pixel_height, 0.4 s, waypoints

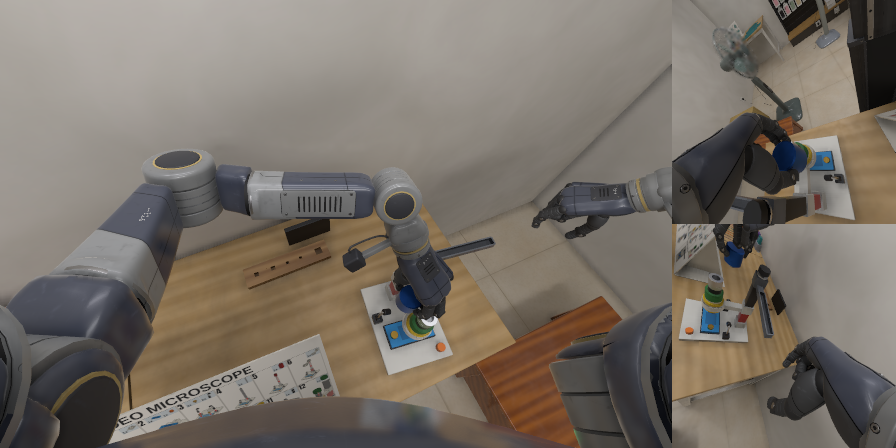R 460 553 301, 0 100 0, -93 0 36, 34, tips 15 13 124, 15 80 125, 6 43 74, -10 40 66, -21 39 60. L 142 566 158, -2 100 3, -64 -3 76, 38, tips 15 -19 124, 24 -72 125, 6 -73 125, -10 -42 56, -22 -42 51. Base. Head 0 60. Camera 853, 0 87 49, 100 0 0

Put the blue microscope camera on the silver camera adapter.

R553228300500500500501t500500500i500500500m500500500r500500500l500500500 L440309289500528499485t503471492i498516496m500514496r500500500l500500500 B500500500 E500500
